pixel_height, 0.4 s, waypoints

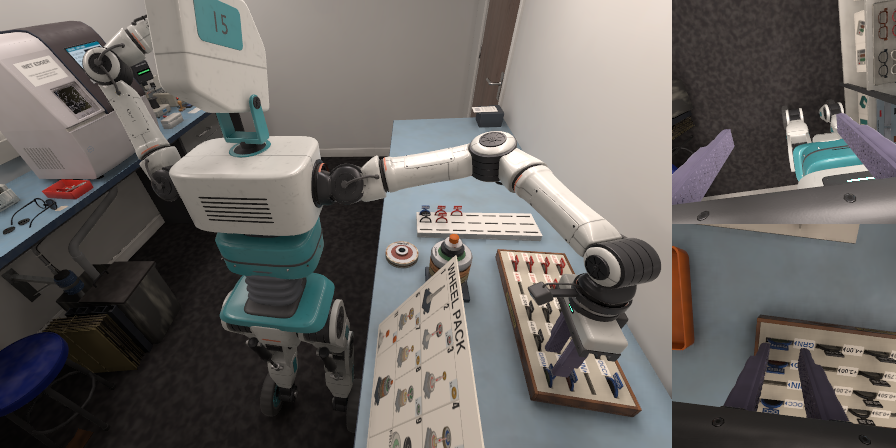R 355 603 294, 1 100 0, 23 0 97, 36. L -349 267 990, 0 100 0, 98 0 -20, 128. Base. Camera 700, -7 62 78, 99 11 0

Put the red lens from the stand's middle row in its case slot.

R540311120496518496500 L233100434 B500500500
